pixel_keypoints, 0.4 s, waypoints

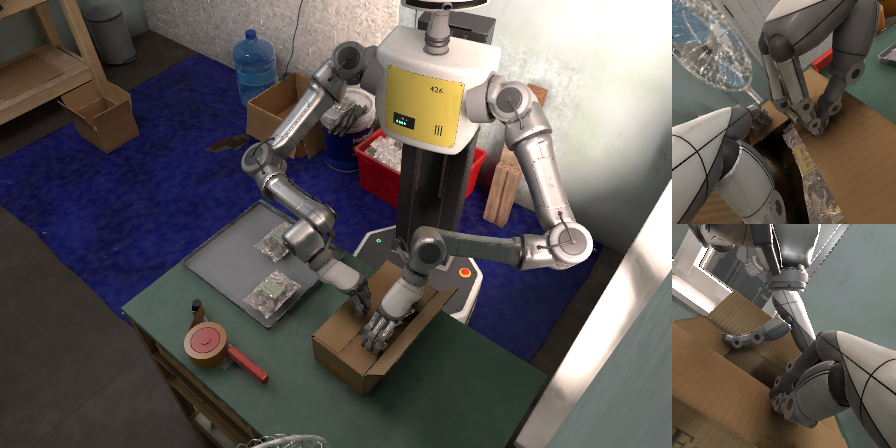R 67 208 1320, 34 81 47, 67 14 -73, 0, tips 18 48 133, 25 56 136, 7 53 135, -11 56 132. L 134 249 1319, 3 68 73, 65 -56 50, 104, tips 6 39 115, 24 -141 113, 7 -142 113, -12 -142 109. Base. Camera 2003, -3 -68 -73

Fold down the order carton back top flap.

R510568502522621504530626500t500499499i500497499m500501500r500500500 L558577453571599457538647456t502484511i500517514m500517515r500517514 B500500500
